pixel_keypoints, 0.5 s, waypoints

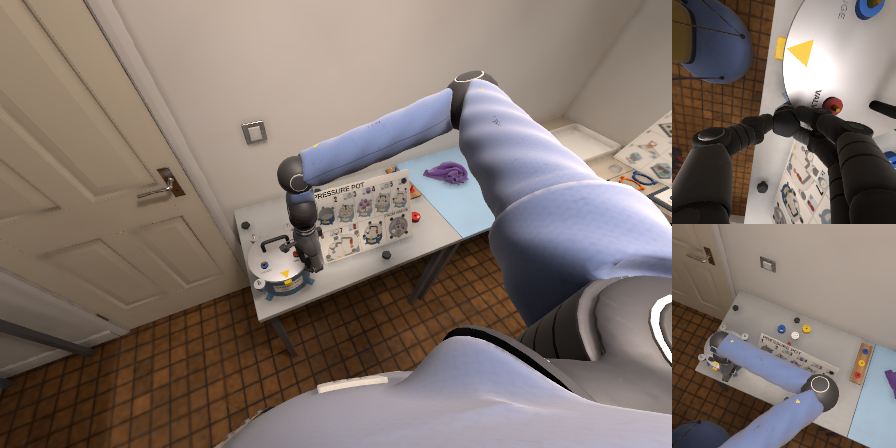R -88 127 849, 0 64 77, -52 -66 54, 23, tips 0 -24 176, 15 22 177, -15 22 178. Base. Head -19 50. Camera 903, 0 -63 -77

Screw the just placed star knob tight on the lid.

R470524500477562498470546503t500494500i500505500m500505500 B500500500 E500500
